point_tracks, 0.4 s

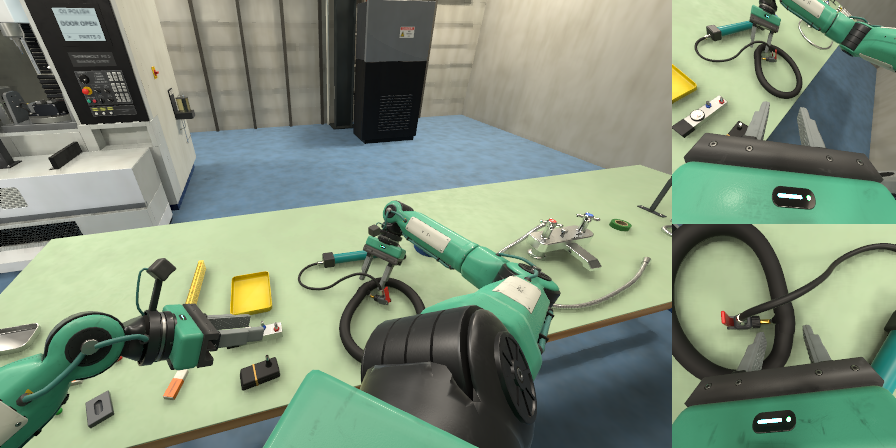R 106 167 863, -37 93 7, -79 -35 50, 52. L -145 172 488, 73 15 67, 65 16 -74, 40. Camera 640, 0 -84 -55
0: (386.4, 242.0, 0.855)
1: (381.7, 285.3, 0.845)
2: (360.7, 274.4, 0.881)
10: (167.6, 333.9, 0.407)
11: (255.9, 334.4, 0.465)
12: (240.2, 319.0, 0.510)

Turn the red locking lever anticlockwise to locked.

0: (392.0, 228.4, 0.840)
1: (387.3, 272.3, 0.830)
2: (365.7, 261.7, 0.867)
